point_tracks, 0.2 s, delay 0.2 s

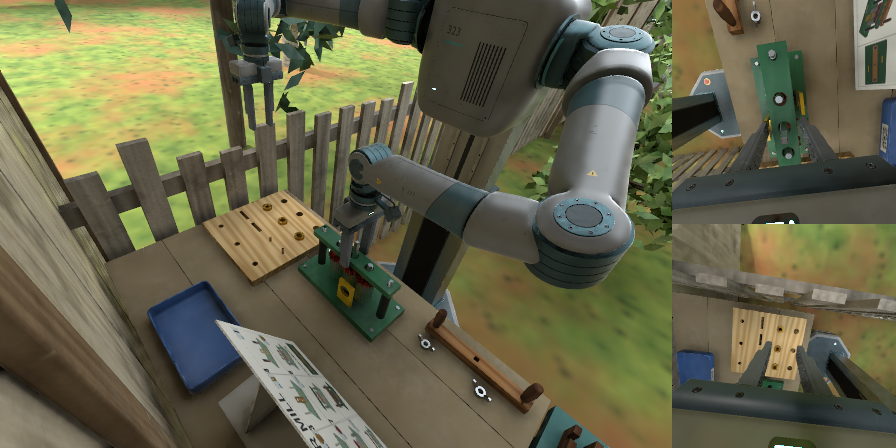R -216 -291 893, -9 75 66, 73 -40 55, 45. L 46 78 770, -8 75 66, -73 40 -55, 58. Base. Camera 683, 9 -75 -66
0: (256.8, 78.0, 0.814)
1: (250.1, 124.6, 0.875)
2: (269.6, 119.7, 0.911)
10: (360.2, 217.6, 0.691)
11: (342.3, 261.7, 0.748)
12: (364.3, 247.5, 0.791)
base: (0.000, 0.000, 0.000)

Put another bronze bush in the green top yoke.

0: (265.3, 99.2, 0.820)
1: (256.7, 144.4, 0.879)
2: (278.5, 137.9, 0.920)
10: (364.7, 198.0, 0.653)
11: (345.4, 246.2, 0.710)
12: (368.4, 232.1, 0.753)
